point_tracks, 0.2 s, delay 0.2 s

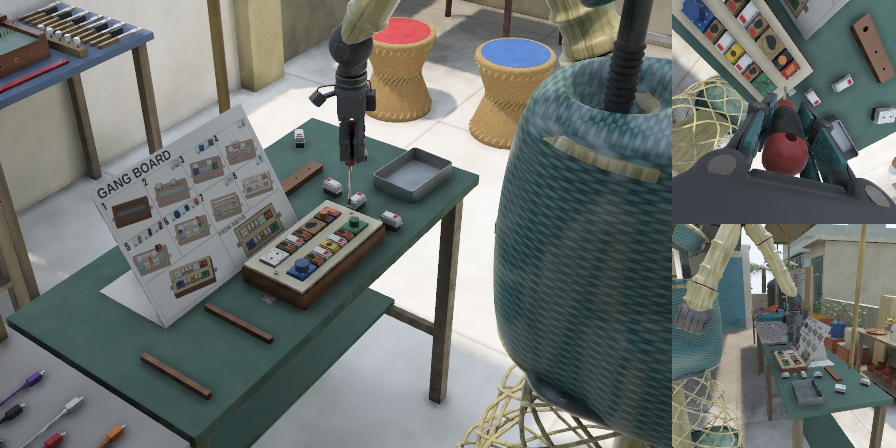R 35 -159 1736, 3 82 58, 6 -58 81, 29. Base. Camera 1905, -2 -81 -59
0: (350.7, 95.2, 1.667)
1: (351.1, 153.1, 1.716)
2: (352.1, 141.2, 1.756)
base: (0.000, 0.000, 0.000)

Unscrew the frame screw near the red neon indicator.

0: (352.6, 106.7, 1.682)
1: (353.2, 160.2, 1.744)
2: (353.5, 155.3, 1.760)
